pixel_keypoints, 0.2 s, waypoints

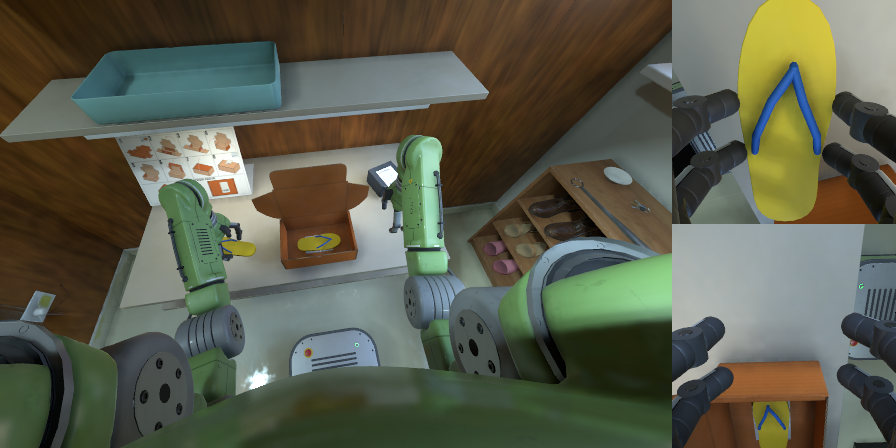R 183 -23 710, 0 51 86, 15 85 -51, 70, tips 18 -43 146, 18 43 146, -18 44 147, -18 -43 146. L -349 71 729, -1 51 86, 19 -84 50, 55, tips 19 36 146, 18 -35 146, -18 -32 146, -18 34 146. Base. Camera 780, 0 -51 -86

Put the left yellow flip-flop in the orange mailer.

R566452500553469503560508497t500500500i500501500m500500500r500500500 L397498497414514493409538502t500496499i500507498m500507499r500493499 B500500500
